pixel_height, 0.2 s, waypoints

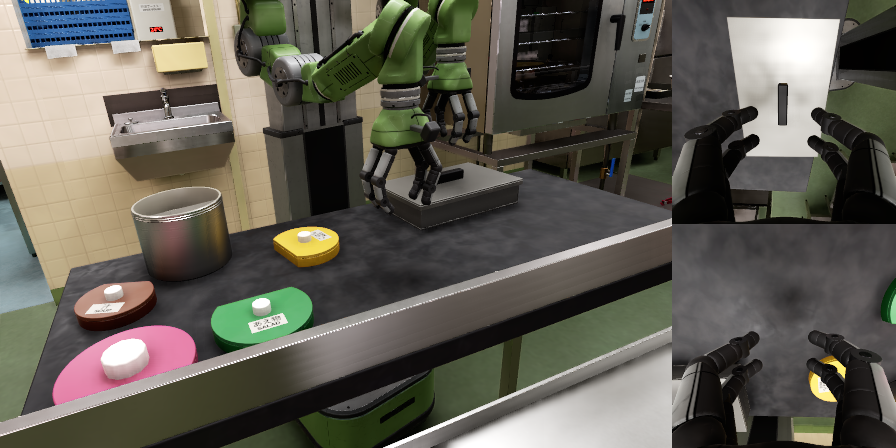R 91 252 685, 0 100 0, -90 0 -43, 54, tips 19 -35 147, 18 35 146, -18 35 147, -18 -35 147. L 230 211 955, -1 100 0, -42 0 91, 59, tips 19 38 147, 18 -37 147, -18 -38 146, -18 38 147. Base. Camera 376, -3 39 92, 100 7 0

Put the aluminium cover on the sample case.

done
